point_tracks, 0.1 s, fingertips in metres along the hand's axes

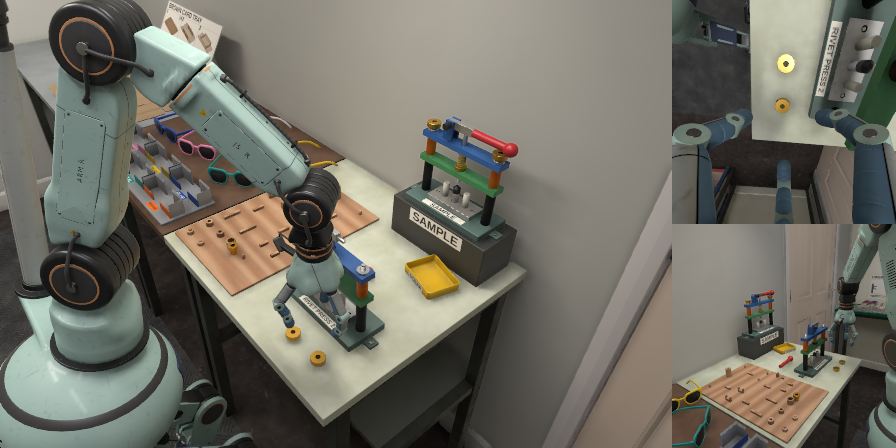R -34 163 921, 0 79 61, 97 -16 20, 80, tips 0 -48 147, 41 24 147, -42 24 146. Base. Camera 813, 0 -79 -61
0: (313.8, 264.3, 0.848)
1: (288.1, 320.0, 0.911)
2: (342.7, 309.0, 0.932)
3 thumb: (0.000, -0.048, 0.147)
4 index: (0.041, 0.024, 0.147)
5 middle: (-0.042, 0.024, 0.146)
base: (0.000, 0.000, 0.000)

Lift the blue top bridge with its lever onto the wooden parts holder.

0: (315.9, 233.5, 0.829)
1: (289.5, 294.6, 0.888)
2: (343.7, 280.2, 0.916)
4 index: (0.042, 0.024, 0.146)
